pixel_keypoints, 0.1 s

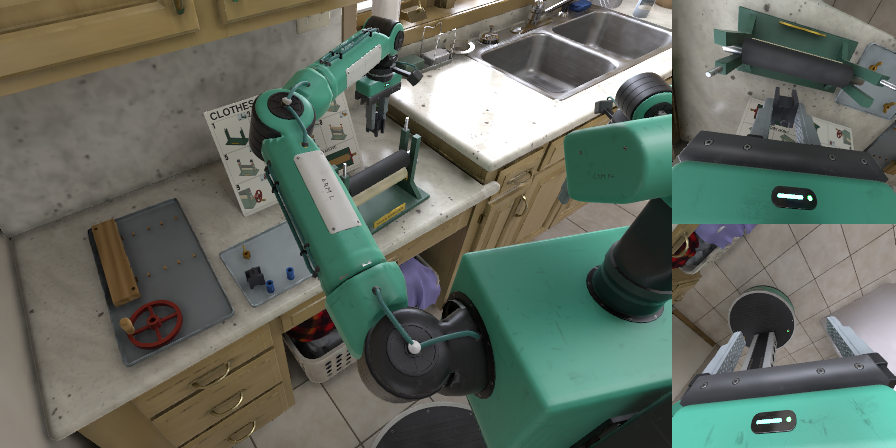R 519 -63 847, 1 68 73, 98 -15 13, 110. L 100 -258 1042, 0 69 73, -73 50 -47, 29. Base. Camera 856, 0 -68 -73

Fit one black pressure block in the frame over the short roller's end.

R781380500723459500780445500 L564262500553336502564328499 B500500500
